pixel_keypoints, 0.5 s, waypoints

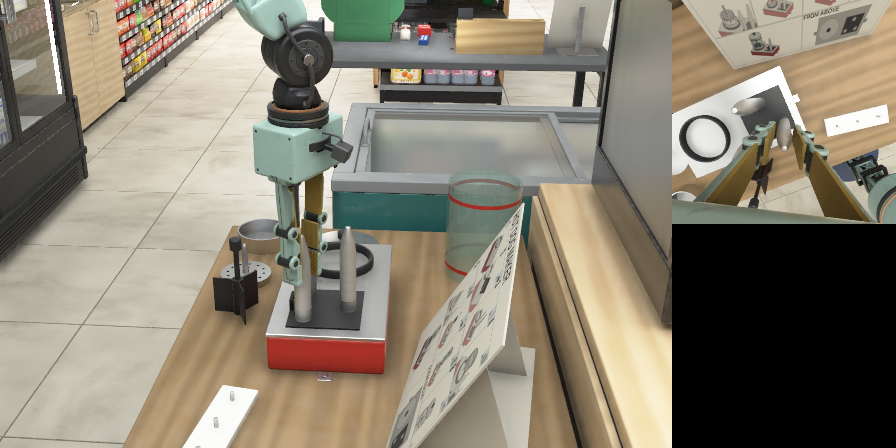R -54 65 1316, 1 91 41, -59 34 -73, 35. Camera 774, -1 -91 -41

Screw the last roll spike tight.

R464455500470548503460571496
